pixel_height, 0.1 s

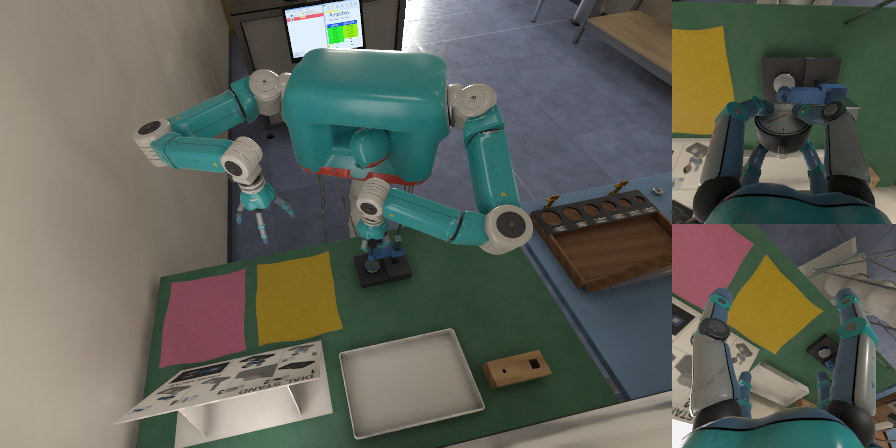R -237 673 515, 0 100 -1, 99 0 11, 126, tips 0 -73 123, 72 0 123, 0 72 123, -72 0 123. L 51 783 497, 1 100 7, 55 -6 84, 29, tips 0 21 122, 23 0 122, 0 -21 123, -22 0 122. Base. Camera 980, -6 81 58, 100 7 0

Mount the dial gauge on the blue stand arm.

R265216307i500500500r500500500 L371240199499500500485t500469478i458499465m501543461r542499464
